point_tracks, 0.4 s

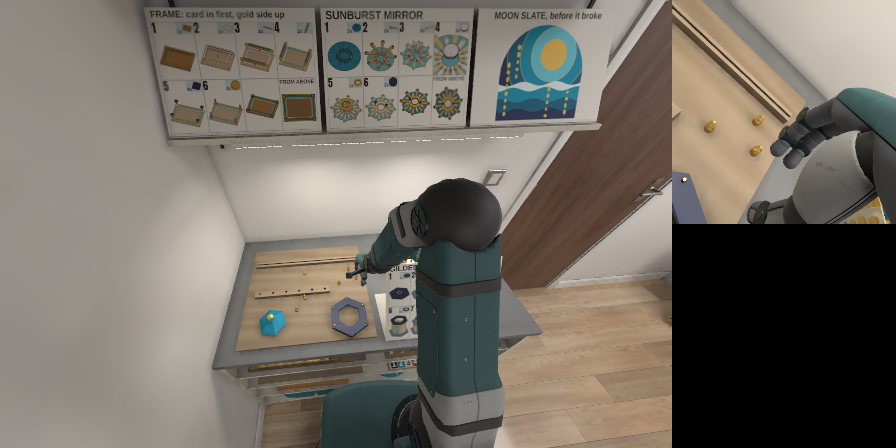R 94 197 836, 0 80 61, -12 -60 79, 42, tips 15 18 124, 24 76 125, 7 75 125. Base. Camera 1706, 0 -74 -68
0: (362.7, 252.9, 0.763)
1: (361.9, 282.6, 0.811)
2: (358.5, 269.5, 0.860)
3: (0.015, 0.018, 0.124)
4: (0.024, 0.076, 0.125)
5: (0.007, 0.075, 0.125)
base: (0.000, 0.000, 0.000)

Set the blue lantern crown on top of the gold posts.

0: (337.9, 278.4, 0.780)
1: (346.9, 299.8, 0.848)
2: (338.1, 287.4, 0.887)
base: (0.000, 0.000, 0.001)
